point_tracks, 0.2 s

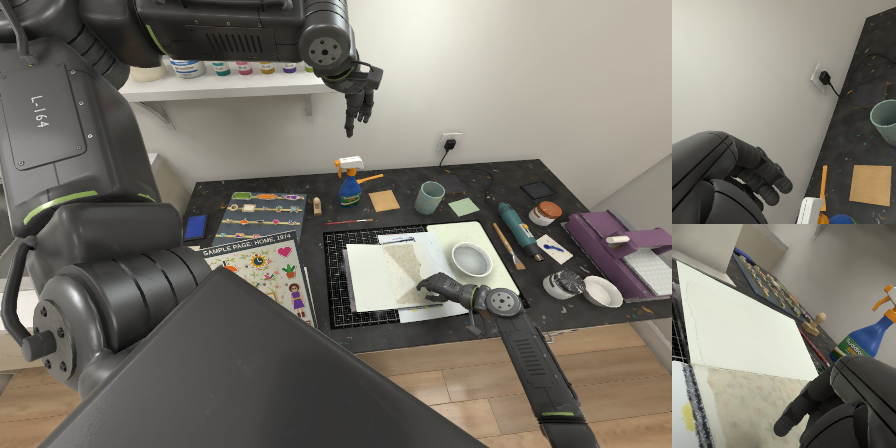R 264 206 671, -26 43 86, -71 -69 13, 12, tips 13 22 104, 13 57 105, 5 36 61, -8 34 55, -18 33 49. L 44 -210 471, 0 58 81, -52 69 -50, 49, tips 13 -9 105, 18 -71 106, 3 -70 105, -10 -71 102, -23 -73 92. Base. Head 31 54. Camera 695, 0 -58 -81
0: (451.5, 283.9, 0.567)
1: (427.2, 295.7, 0.669)
2: (419.1, 287.9, 0.673)
3: (0.013, 0.022, 0.104)
4: (0.013, 0.057, 0.105)
5: (0.005, 0.036, 0.061)
6: (-0.008, 0.034, 0.055)
7: (-0.018, 0.033, 0.049)
10: (361.7, 55.3, 0.373)
11: (348.0, 131.4, 0.454)
12: (363.7, 115.7, 0.488)
13: (0.013, -0.009, 0.105)
14: (0.018, -0.071, 0.106)
15: (0.003, -0.070, 0.105)
16: (-0.010, -0.071, 0.102)
17: (-0.023, -0.073, 0.092)
base: (0.000, 0.000, 0.000)
head: (0.549, 0.950)

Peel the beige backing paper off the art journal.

0: (449.9, 283.4, 0.569)
1: (424.6, 294.0, 0.672)
2: (419.1, 288.7, 0.675)
3: (0.013, 0.028, 0.103)
4: (0.013, 0.052, 0.104)
5: (0.005, 0.036, 0.059)
6: (-0.008, 0.034, 0.052)
7: (-0.017, 0.033, 0.048)
10: (361.6, 55.2, 0.373)
11: (347.9, 131.4, 0.453)
12: (363.7, 115.7, 0.488)
13: (0.013, -0.008, 0.105)
head: (0.548, 0.949)
